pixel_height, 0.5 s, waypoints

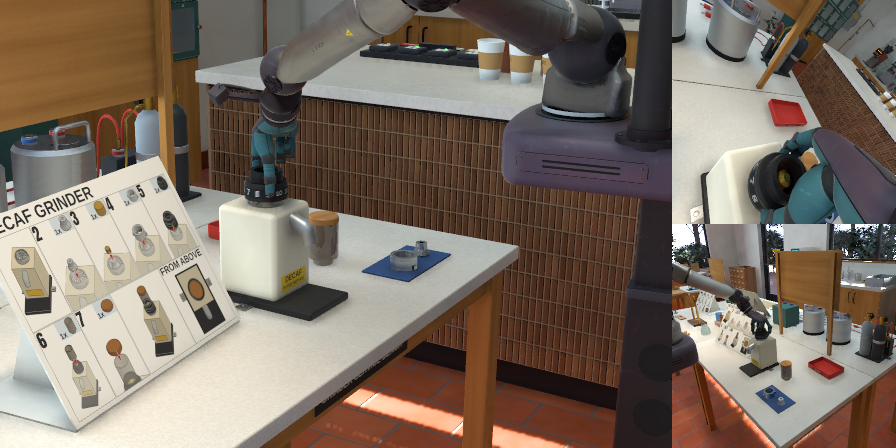R -115 468 1727, 1 100 0, -22 0 98, 68, tips 15 5 124, 23 88 126, 6 87 125, -10 43 56, -22 42 51. Base. Camera 675, 0 30 95, 100 -1 0

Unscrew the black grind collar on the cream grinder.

R266180208501489501518t500489500i500510500m500511500r500500503l500498504 B500500500
